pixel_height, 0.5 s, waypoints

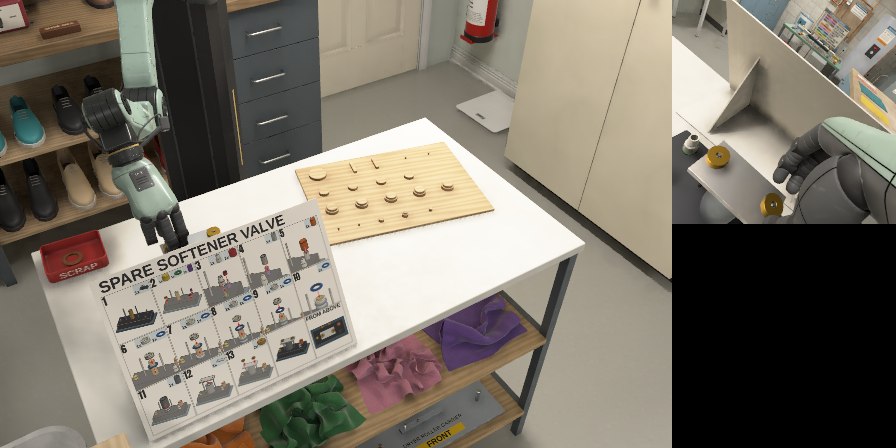R -336 872 957, 0 100 0, 58 0 -82, 36, tips 20 29 149, 31 84 149, 8 84 150, -14 48 80. Base. Camera 1042, -1 66 75, 100 1 0

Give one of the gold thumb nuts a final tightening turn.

R168243153500500500485t500509500i500491501m500490500r500500499 B500500500
